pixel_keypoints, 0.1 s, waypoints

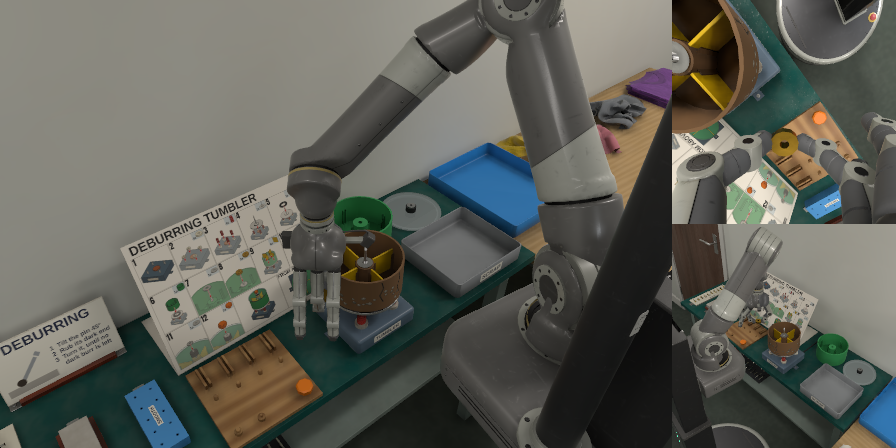R -30 135 1093, 1 77 64, -6 64 -77, 23, tips 0 -24 175, 30 94 176, 0 23 178, -30 94 176. Base. Camera 1812, -1 -77 -64

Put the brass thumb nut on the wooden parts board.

R456591478460648475459665485t500516494i500501500m500477491r500500500 B501500500
